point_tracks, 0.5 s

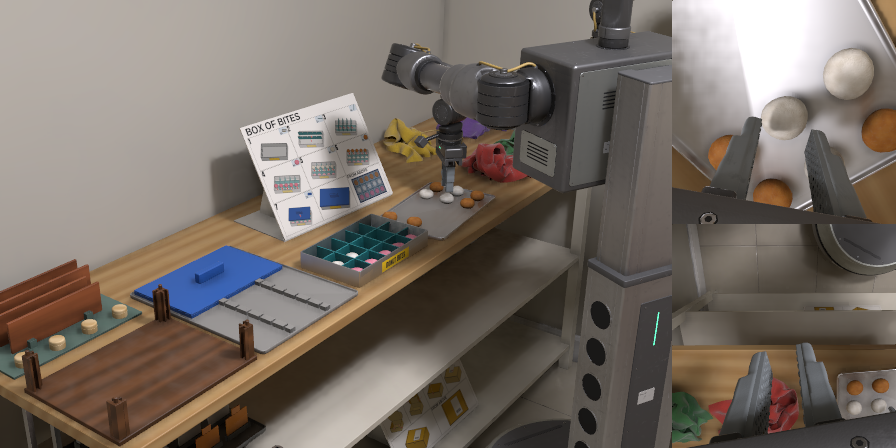R 682 -349 2440, 0 91 41, -42 37 -83, 20. L 301 -107 2542, 1 92 40, -13 -40 91, 34. Camera 991, -1 -91 -41
0: (603.8, 42.3, 2.391)
1: (599.9, 86.3, 2.457)
2: (596.9, 90.2, 2.424)
10: (448.3, 141.3, 2.494)
11: (444.1, 179.9, 2.566)
12: (448.8, 187.2, 2.518)

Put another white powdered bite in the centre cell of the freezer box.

0: (603.9, 42.4, 2.391)
1: (599.9, 86.3, 2.457)
2: (597.0, 90.2, 2.424)
10: (447.9, 147.8, 2.501)
11: (443.3, 185.4, 2.580)
12: (449.0, 194.3, 2.520)
